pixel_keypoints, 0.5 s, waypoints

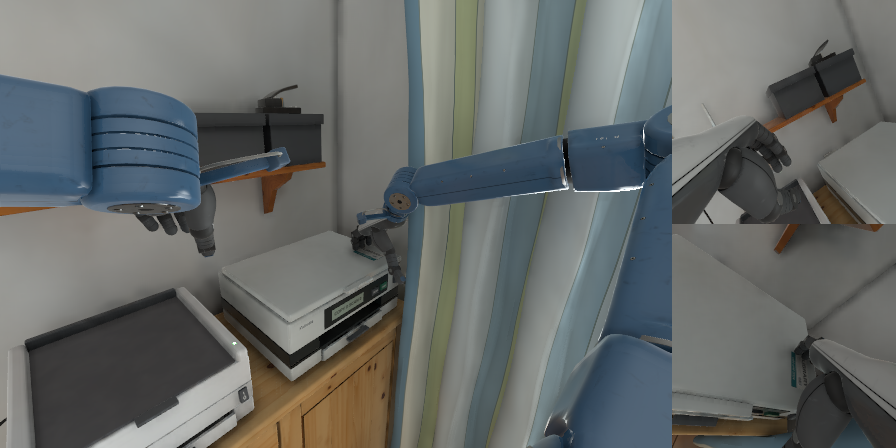R 117 125 868, 12 94 33, -38 -27 89, 136, tips 22 -53 149, 30 185 147, 6 187 147, -18 186 143, -44 180 115. L -221 14 496, -9 64 76, 53 68 -51, 40, tips 21 -36 177, 30 -97 178, 6 -97 178, -18 -98 173, -39 -101 155. Camera 586, 0 -94 -33

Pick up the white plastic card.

R536511477549591463532556480t500500500i500499501m500496502l500500500 L344428501371533499359491504t500500500i500500500m500500500r500499500l500500500
